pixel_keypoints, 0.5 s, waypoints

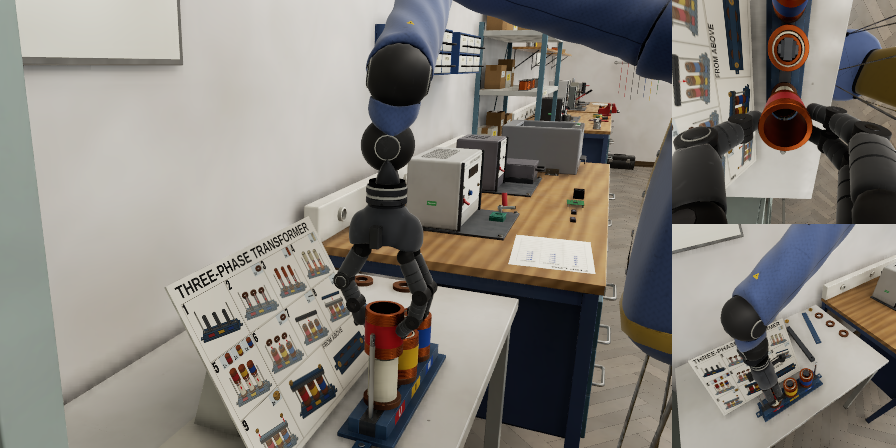R 73 142 921, 0 97 26, 91 11 -40, 51, tips 0 -37 176, 15 37 178, -15 36 178. Base. Camera 551, 1 -97 -26

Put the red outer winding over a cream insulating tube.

R548532503529638499563648506t500516496i500487497m500488497 B500500500
